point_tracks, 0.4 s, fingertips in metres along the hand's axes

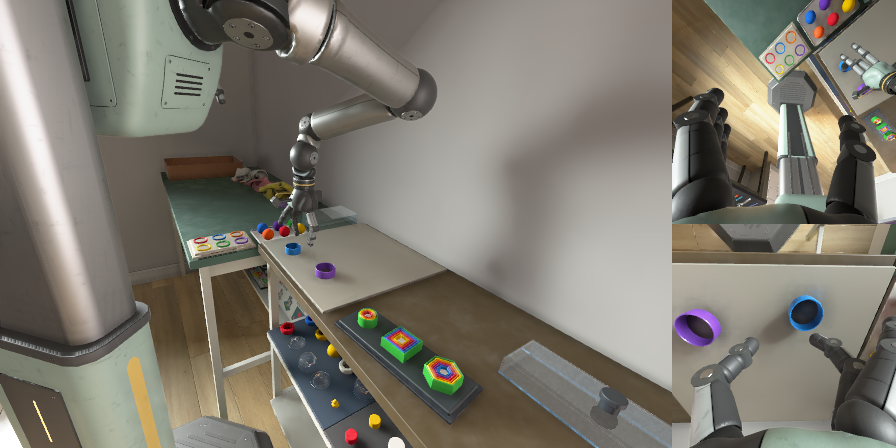R -97 34 897, -5 92 38, -59 -34 73, 59, tips 0 -39 145, 23 102 129, 0 38 147, -23 103 129. L -377 -343 817, -4 93 36, 97 13 -21, 126, tips 0 76 145, 23 -74 147, 0 -74 147, -23 -74 147. Camera 435, 4 -93 -36
0: (302.9, 195.7, 0.851)
1: (309.4, 239.5, 0.868)
2: (295.7, 229.8, 0.926)
3 thumb: (0.000, -0.039, 0.145)
4 index: (0.023, 0.102, 0.129)
5 middle: (0.000, 0.038, 0.147)
6 ring: (-0.023, 0.103, 0.129)
10: (189.4, 44.9, 0.773)
11: (219.2, 96.9, 0.801)
12: (172.0, 94.8, 0.832)
13 thumb: (0.000, 0.076, 0.145)
14 index: (0.023, -0.074, 0.147)
15 middle: (0.000, -0.074, 0.147)
16 ring: (-0.023, -0.074, 0.147)

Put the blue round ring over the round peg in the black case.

0: (291.3, 197.9, 0.871)
1: (298.0, 240.7, 0.887)
2: (285.3, 231.1, 0.946)
3 thumb: (0.000, -0.040, 0.145)
10: (189.1, 45.0, 0.773)
11: (218.9, 96.9, 0.801)
12: (171.7, 94.8, 0.832)
